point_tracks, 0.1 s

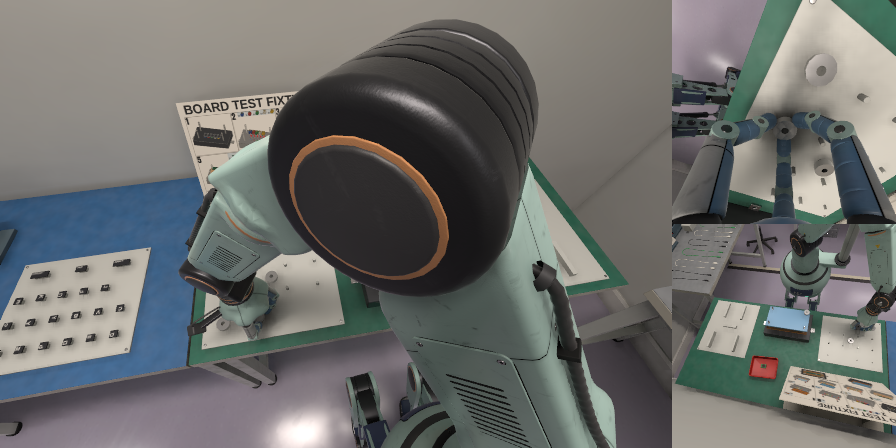R -168 196 619, 1 56 83, -17 -81 55, 23, tips 0 -18 147, 17 10 147, -18 10 147. Base. Head -10 56. Camera 643, 0 -56 -83
0: (240.9, 294.6, 0.520)
1: (256.5, 324.9, 0.607)
2: (256.2, 304.9, 0.631)
3: (0.000, -0.018, 0.147)
4: (0.017, 0.010, 0.147)
5: (-0.018, 0.010, 0.147)
base: (0.000, 0.000, 0.000)
head: (-0.175, 0.976)

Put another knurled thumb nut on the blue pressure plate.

0: (241.0, 294.6, 0.520)
1: (256.5, 320.6, 0.612)
2: (256.3, 308.9, 0.626)
3: (0.000, 0.003, 0.136)
4: (-0.009, -0.005, 0.129)
5: (0.008, -0.005, 0.130)
